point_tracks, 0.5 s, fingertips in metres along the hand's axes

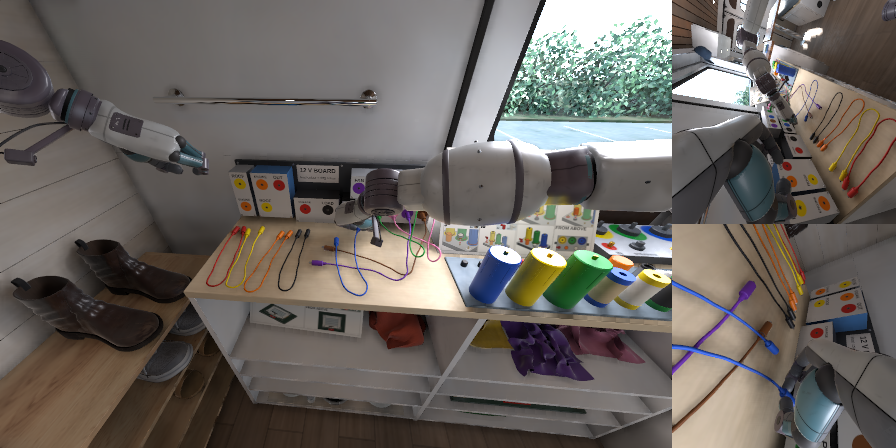R 76 12 712, 38 33 87, -89 -14 44, 0, tips 24 44 133, 28 72 135, 8 56 79. L -336 -122 518, 5 24 97, -100 -4 7, 13, tips 24 -34 133, 26 -82 135, 9 -54 93. Base. Head 0 35. Camera 455, 0 -81 -58
0: (346.4, 212.8, 0.608)
1: (362.0, 227.2, 0.707)
2: (356.1, 226.2, 0.716)
3 thumb: (0.024, 0.044, 0.133)
4 index: (0.028, 0.072, 0.135)
5 middle: (0.008, 0.056, 0.079)
10: (144.1, 138.7, 0.402)
11: (182.9, 169.9, 0.519)
12: (196.7, 170.3, 0.517)
13 thumb: (0.024, -0.034, 0.133)
14 index: (0.026, -0.082, 0.135)
15 middle: (0.009, -0.054, 0.093)
base: (0.000, 0.000, 0.000)
head: (-0.002, 0.619)

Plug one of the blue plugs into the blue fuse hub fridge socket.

0: (352.1, 200.1, 0.619)
1: (366.8, 220.3, 0.712)
2: (360.7, 221.4, 0.718)
3 thumb: (0.027, 0.062, 0.124)
4 index: (0.030, 0.057, 0.127)
10: (144.1, 139.0, 0.402)
11: (182.9, 170.2, 0.520)
12: (196.7, 170.6, 0.517)
14 index: (0.025, -0.083, 0.135)
15 middle: (0.009, -0.055, 0.093)
